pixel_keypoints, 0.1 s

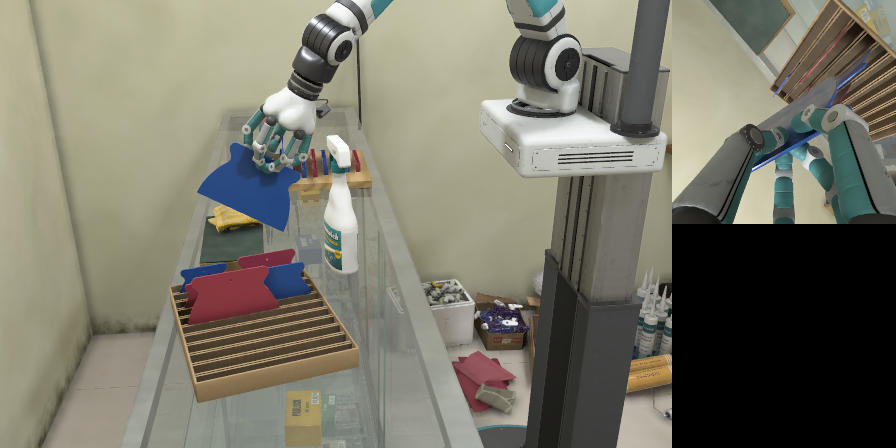R -130 -110 1277, -46 81 37, 0 42 -91, 0, tips 0 -7 146, 24 -8 145, 6 7 143, -5 7 143, -25 -8 145. Base. Camera 696, -2 -92 -40

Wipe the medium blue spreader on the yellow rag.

R447342553416419543415421546t500514492i501503500m491490492r509490492l500503499 B500500500
